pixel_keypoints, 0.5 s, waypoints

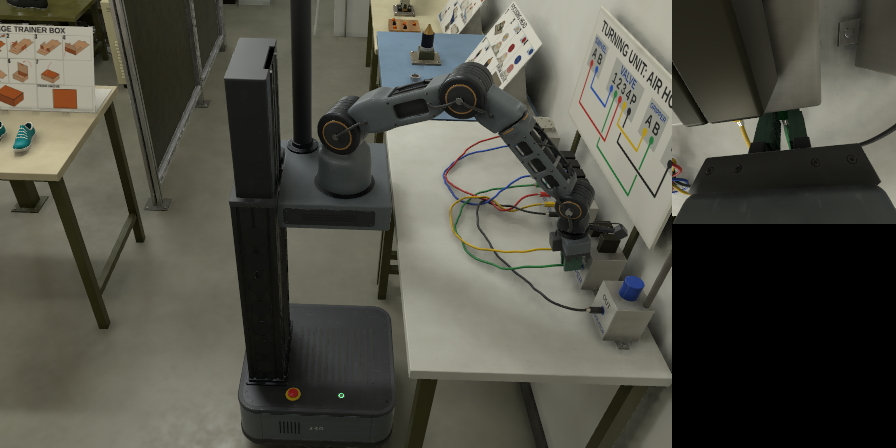R 560 92 1385, 20 76 62, -2 64 -77, 13. Base. Camera 1843, 3 -77 -63

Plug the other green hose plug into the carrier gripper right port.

R740499501737552496739561504 B500500500
